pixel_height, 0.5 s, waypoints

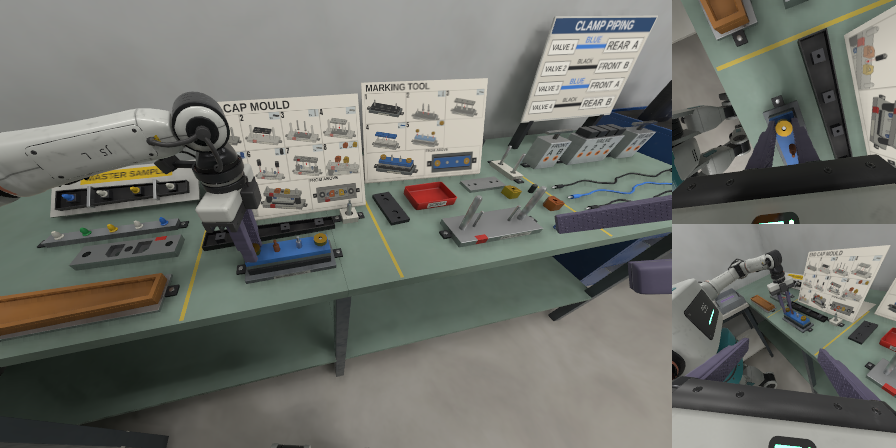R 273 174 152, -86 47 21, 41 38 83, 128. L -175 366 302, 0 100 0, -1 0 100, 29. Base. Head 2 44. Camera 430, 0 70 72, 100 0 0

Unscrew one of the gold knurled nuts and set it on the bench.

R600242256 L252248064500479500515 B500500500
